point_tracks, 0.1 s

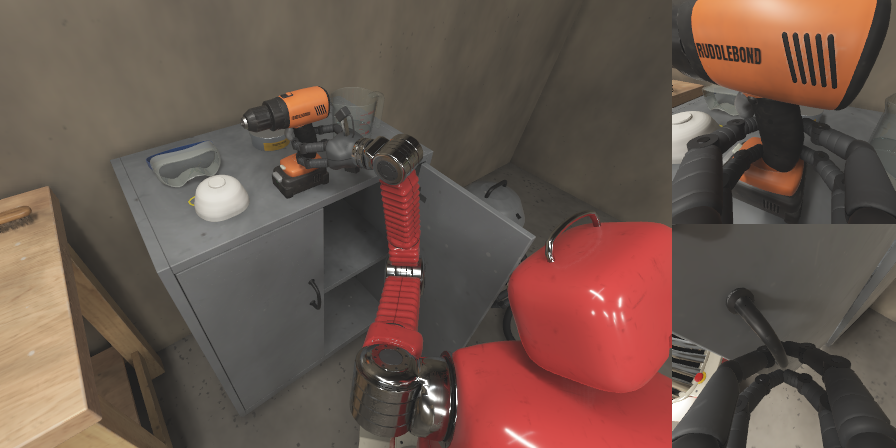R 450 221 1008, -71 49 50, 9 -64 76, 0, tips 19 -4 146, 18 5 145, -18 4 145, -18 -6 145. L -63 -184 753, -75 -28 60, 63 -56 54, 39, tips 18 24 146, 18 -31 145, -18 -29 147, -18 24 146. Camera 915, 2 -72 -70
0: (521.4, 279.5, 0.949)
1: (483.2, 298.2, 1.001)
2: (481.5, 292.9, 1.016)
3: (0.019, -0.004, 0.146)
4: (0.018, 0.005, 0.145)
5: (-0.018, 0.004, 0.145)
6: (-0.018, -0.006, 0.145)
10: (348.3, 149.8, 0.681)
11: (316.0, 136.7, 0.769)
12: (298.5, 147.6, 0.737)
13: (0.018, 0.024, 0.146)
14: (0.018, -0.031, 0.145)
15: (-0.018, -0.029, 0.147)
16: (-0.018, 0.024, 0.146)

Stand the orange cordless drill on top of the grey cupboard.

0: (521.4, 279.4, 0.949)
1: (483.1, 298.1, 1.001)
2: (481.5, 292.8, 1.016)
3: (0.019, 0.015, 0.134)
4: (0.018, -0.022, 0.128)
5: (-0.018, -0.023, 0.128)
6: (-0.018, 0.022, 0.127)
10: (347.9, 150.9, 0.683)
11: (313.6, 138.9, 0.766)
12: (300.6, 147.3, 0.743)
13: (0.018, 0.004, 0.138)
14: (0.018, -0.003, 0.135)
15: (-0.018, 0.009, 0.130)
16: (-0.018, -0.007, 0.133)
